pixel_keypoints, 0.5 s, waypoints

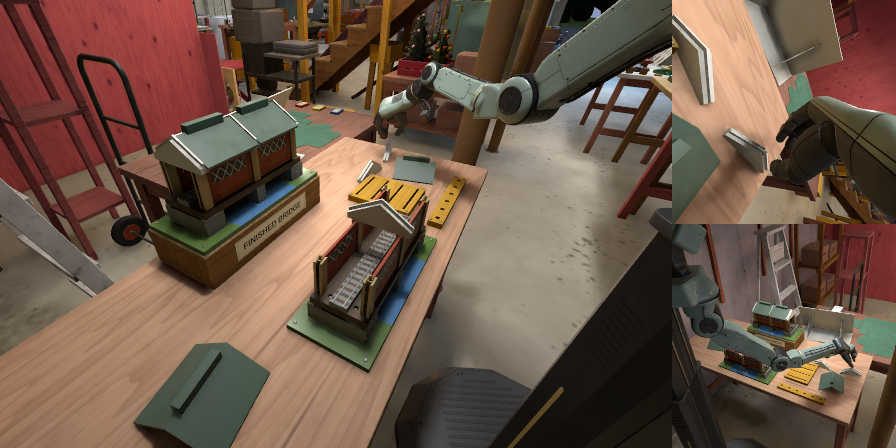R 202 -343 1165, 11 45 89, -96 -17 21, 32, tips 20 31 149, 31 81 150, 8 82 150, -13 48 80. Base. Camera 508, 2 -81 -59

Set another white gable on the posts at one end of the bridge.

R554334514561372512544369514t500500500r500500499 B501500499
